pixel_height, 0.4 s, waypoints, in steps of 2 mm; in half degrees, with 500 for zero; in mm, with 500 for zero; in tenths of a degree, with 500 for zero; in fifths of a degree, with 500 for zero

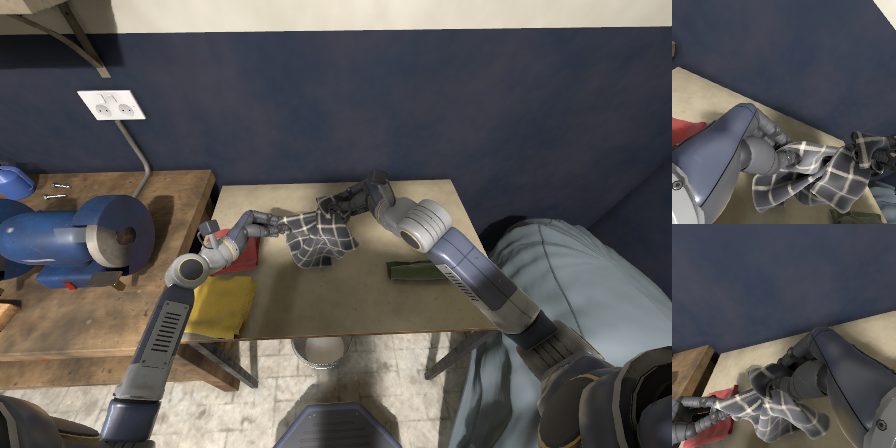R 9 449 440, -78 59 23, 29 0 96, 1, tips 15 37 126, 22 52 126, 4 53 126, -13 50 122, -28 49 109. L -132 513 427, 90 34 29, 31 0 -95, 0, tips 14 -39 125, 22 -51 126, 2 -47 126, -12 -47 122, -27 -49 110. Base. Head -3 50. Camera 1504, 0 77 64, 100 0 0

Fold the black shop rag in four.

R340202528500500500499t501505497i499504500m500508499r499512501l497513502 L282224496500500500500t503475490i498514494m502507496r500500500l500500500 B500500500 E497500
